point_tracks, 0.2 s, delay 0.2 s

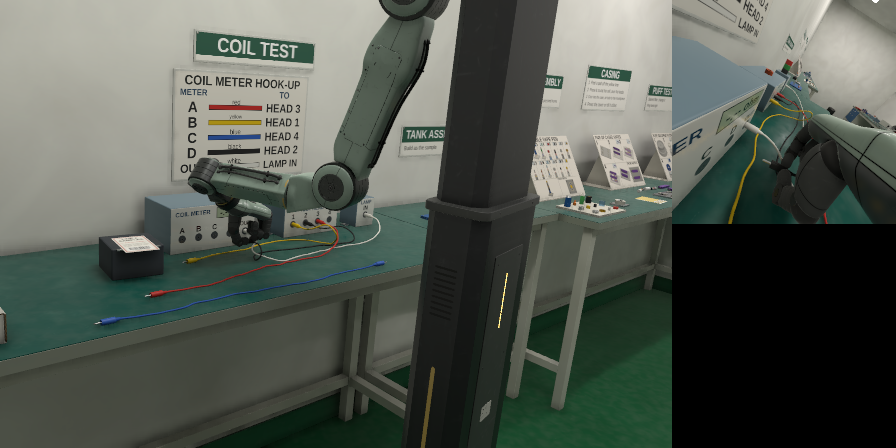R -226 54 1641, -3 89 45, 77 -26 58, 0, tips 22 43 128, 25 66 130, 8 54 76, -13 52 68. Base. Camera 510, 8 -97 -25
0: (248.0, 202.1, 1.587)
1: (246.2, 244.5, 1.635)
2: (252.6, 242.3, 1.647)
3: (0.022, 0.043, 0.128)
4: (0.025, 0.066, 0.130)
5: (0.008, 0.054, 0.076)
6: (-0.013, 0.052, 0.068)
base: (0.000, 0.000, 0.000)

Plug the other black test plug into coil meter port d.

0: (242.6, 200.3, 1.605)
1: (240.8, 242.1, 1.653)
2: (247.4, 240.0, 1.665)
3: (0.024, 0.059, 0.120)
4: (0.028, 0.051, 0.121)
